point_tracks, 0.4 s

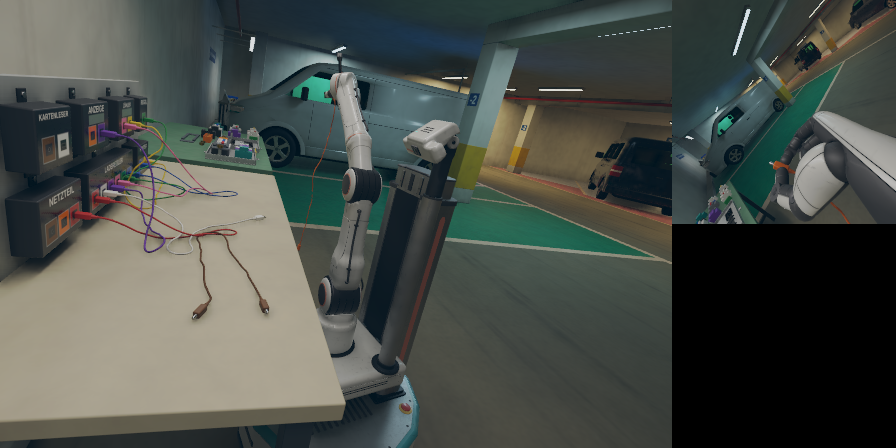R -13 -534 1499, -58 -13 80, 81 -4 58, 0, tips 26 51 154, 26 78 157, 9 64 88, -15 62 79, -32 59 72. Base. Camera 1210, 18 -93 -31
0: (349.4, 92.2, 1.403)
1: (330.0, 96.4, 1.493)
2: (333.9, 97.2, 1.505)
3: (0.026, 0.051, 0.154)
4: (0.026, 0.078, 0.157)
5: (0.009, 0.064, 0.088)
6: (-0.015, 0.062, 0.079)
7: (-0.032, 0.059, 0.072)
base: (0.000, 0.000, 0.000)

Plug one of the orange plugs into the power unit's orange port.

0: (351.4, 82.3, 1.391)
1: (331.7, 87.2, 1.482)
2: (335.6, 88.1, 1.493)
3: (0.026, 0.063, 0.148)
4: (0.028, 0.066, 0.151)
5: (0.009, 0.064, 0.089)
6: (-0.015, 0.061, 0.079)
7: (-0.031, 0.060, 0.071)
